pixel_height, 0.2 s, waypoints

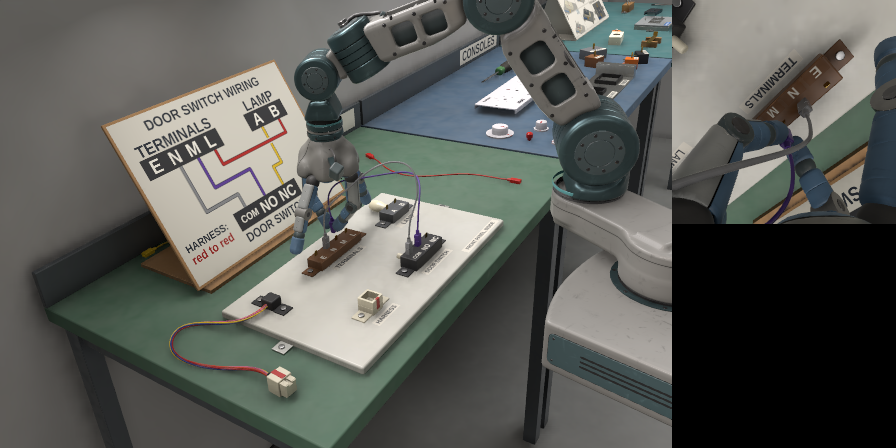R -46 531 1008, 1 100 -1, -81 1 58, 2, tips 0 -8 156, 106 0 152, 0 13 158, -101 0 154. Base. Camera 601, -4 47 88, 100 8 0

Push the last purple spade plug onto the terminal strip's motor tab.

R333220069500500500498t500516490i495500503m500473482r503500501
